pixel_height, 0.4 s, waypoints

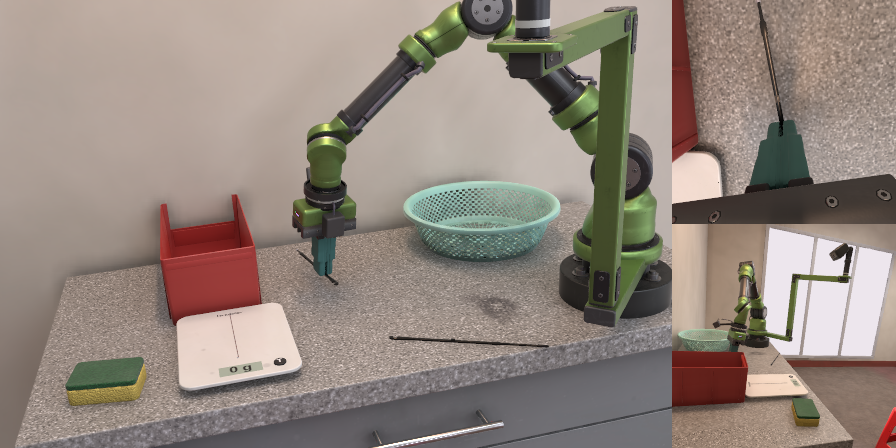R -58 487 1143, -11 98 14, 91 4 42, 2. Camera 540, -2 34 94, 100 7 0

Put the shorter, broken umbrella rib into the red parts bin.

R286219136493509514503
